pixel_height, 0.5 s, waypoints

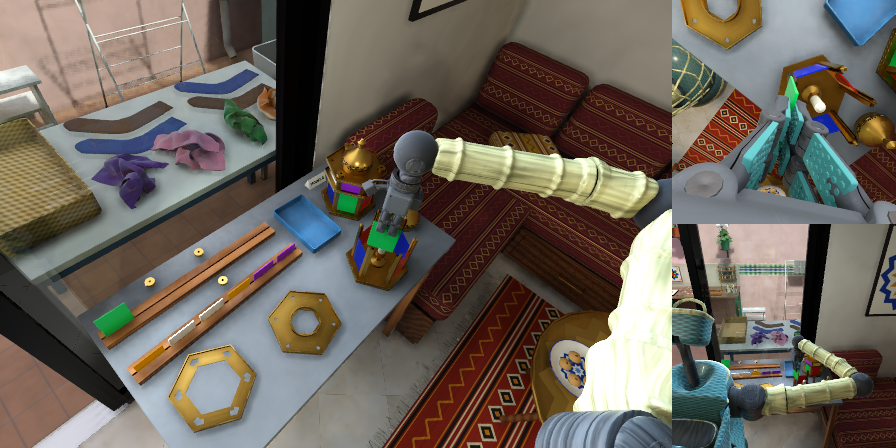R 217 675 558, 0 100 -1, 31 1 95, 2. Base. Camera 948, 10 77 63, 99 -13 0

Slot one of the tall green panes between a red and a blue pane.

R395226268501491500498 B500500500
